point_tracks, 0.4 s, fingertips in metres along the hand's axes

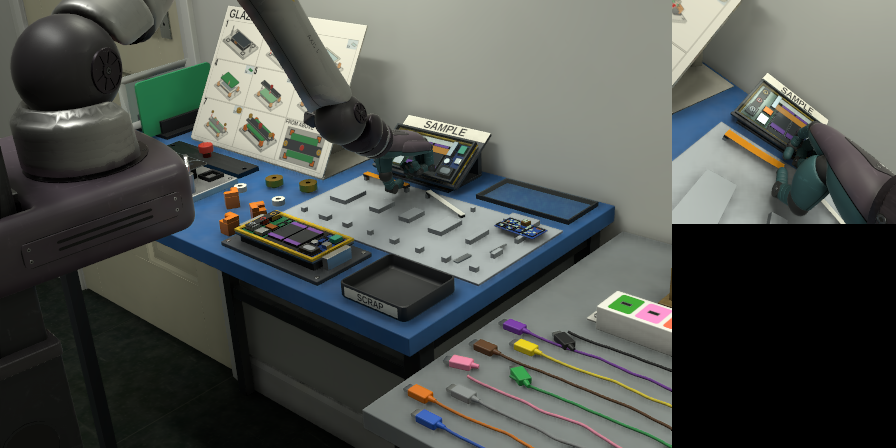R 121 -66 1558, 24 77 59, 67 -57 48, 4, tips 18 33 107, 18 61 108, 7 43 74, -10 40 66, -21 40 59. Base. Camera 617, -8 -90 -42
0: (392.2, 124.7, 1.488)
1: (401.9, 187.9, 1.552)
2: (411.0, 180.0, 1.564)
3 thumb: (0.018, 0.033, 0.107)
4 index: (0.018, 0.061, 0.108)
5 middle: (0.007, 0.043, 0.074)
6 ring: (-0.010, 0.040, 0.066)
7 little: (-0.021, 0.040, 0.059)
base: (0.000, 0.000, 0.000)

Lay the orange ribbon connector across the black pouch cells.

0: (391.9, 128.0, 1.489)
1: (401.7, 191.1, 1.554)
2: (410.9, 183.2, 1.566)
